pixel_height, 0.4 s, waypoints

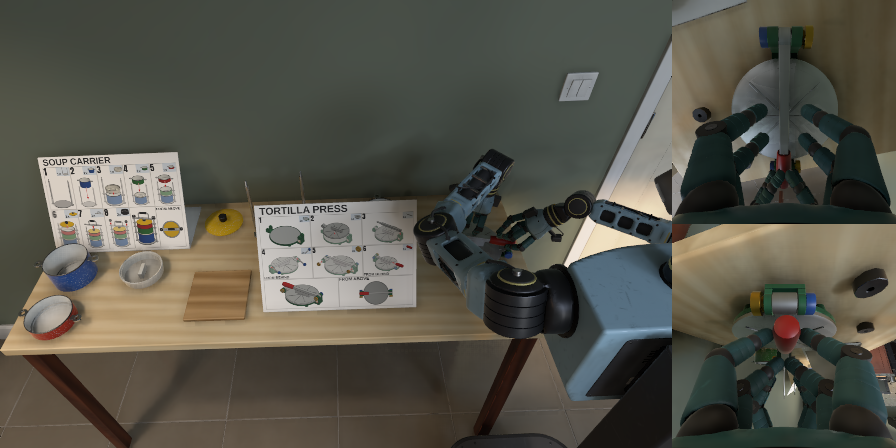R 452 1003 924, -69 71 17, -23 1 -97, 24, tips 19 -18 131, 19 23 130, -19 8 130, -19 -7 130. L 349 970 947, -14 99 3, 25 0 97, 34, tips 19 25 131, 19 -25 131, -19 -25 131, -19 25 131. Base. Camera 1080, -3 71 70, 100 4 0

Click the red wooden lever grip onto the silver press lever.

R504236077500500500522t500489501i500509500m500521501r500479501 L468223110500500500501t500500500i500500500m500499500r500500500 B500500500
